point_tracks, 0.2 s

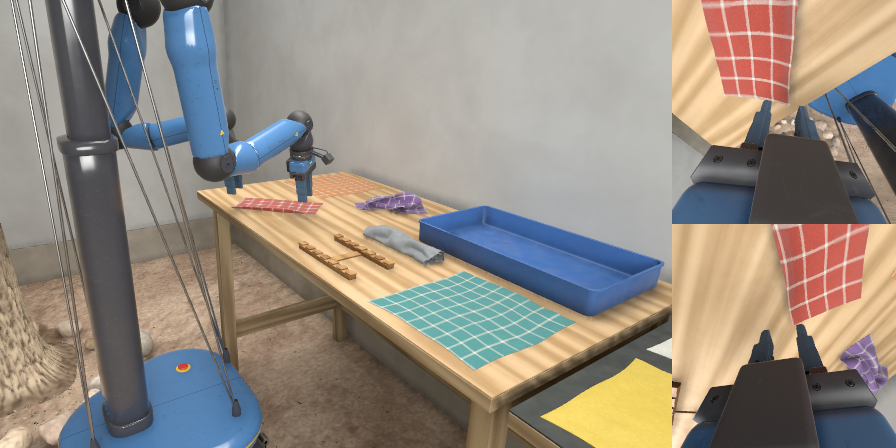R -94 -88 1495, 4 87 50, 30 -48 82, 34. L -322 -116 1564, 5 87 49, -30 49 -82, 35. Base. Camera 478, 1 -95 -32
0: (301.2, 157.2, 1.436)
1: (301.0, 198.0, 1.473)
2: (307.2, 190.2, 1.518)
10: (227.8, 151.0, 1.505)
11: (229.7, 190.2, 1.542)
12: (237.8, 182.9, 1.587)
base: (0.000, 0.000, 0.000)

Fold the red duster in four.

0: (298.7, 157.5, 1.435)
1: (298.1, 198.4, 1.471)
2: (305.8, 190.9, 1.515)
10: (231.0, 150.5, 1.519)
11: (232.6, 189.4, 1.555)
12: (241.7, 182.4, 1.598)
